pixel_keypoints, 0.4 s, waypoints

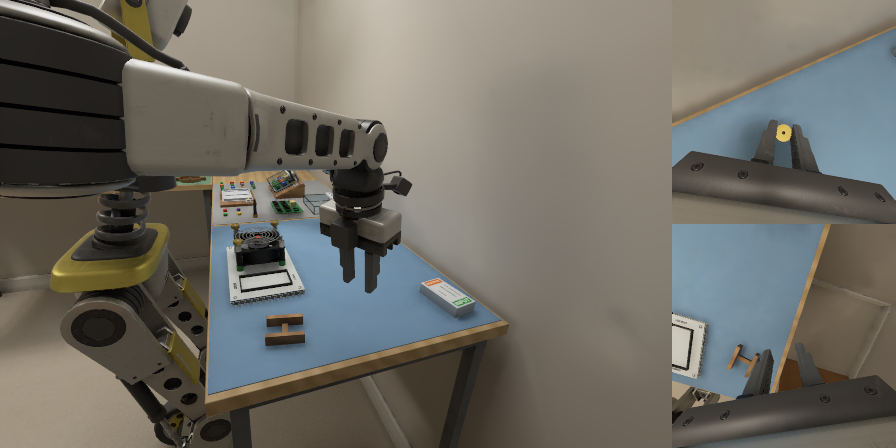R 37 86 475, 5 89 46, 77 26 -58, 31. L 92 -20 1009, 51 85 12, -34 33 -88, 19. Base. Camera 399, 5 -93 -36

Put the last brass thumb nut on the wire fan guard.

R521475499510570500536588500 L476434363498488386499484372 B500500500
